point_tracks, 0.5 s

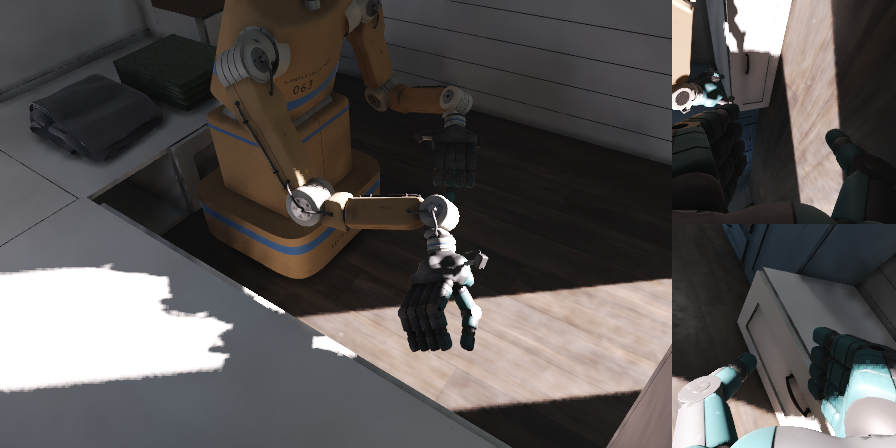R 230 235 1059, 2 97 -25, -84 -12 -53, 79, tips 0 -54 180, 43 51 184, 14 51 184, -14 51 184, -43 51 184. L 327 -105 1453, -10 97 -24, 14 25 96, 122, tips 0 76 180, 43 -72 184, 14 -72 184, -14 -72 184, -43 -72 184. Camera 1263, -7 -74 -67
0: (442.8, 279.1, 1.089)
1: (464.0, 337.3, 1.085)
2: (429.3, 337.1, 1.032)
3: (0.000, -0.054, 0.180)
4: (0.043, 0.051, 0.184)
5: (0.014, 0.051, 0.184)
6: (-0.014, 0.051, 0.184)
7: (-0.043, 0.051, 0.184)
10: (452.9, 146.0, 1.481)
11: (449.1, 193.3, 1.521)
12: (452.9, 177.2, 1.385)
13: (0.000, 0.076, 0.180)
14: (0.043, -0.072, 0.184)
15: (0.014, -0.072, 0.184)
16: (-0.014, -0.072, 0.184)
17: (-0.043, -0.072, 0.184)

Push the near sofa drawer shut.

0: (442.7, 274.2, 1.084)
1: (463.7, 332.8, 1.081)
2: (428.4, 332.1, 1.028)
10: (452.9, 146.0, 1.481)
11: (449.1, 193.3, 1.520)
12: (452.9, 177.2, 1.385)
13: (0.000, 0.075, 0.180)
14: (0.043, -0.072, 0.183)
15: (0.014, -0.072, 0.183)
16: (-0.014, -0.072, 0.183)
17: (-0.043, -0.072, 0.183)
